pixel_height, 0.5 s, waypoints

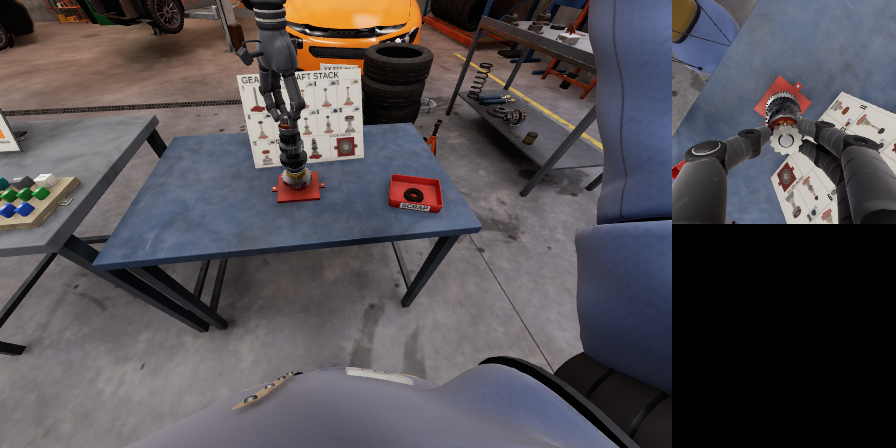R -131 273 590, -2 100 2, -67 -3 74, 33, tips 0 -28 176, 15 25 177, -15 31 179. Base. Camera 525, 0 77 63, 100 0 0

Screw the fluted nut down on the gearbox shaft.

R286114252500500500511t500494500i500508500m500502500 B500500500
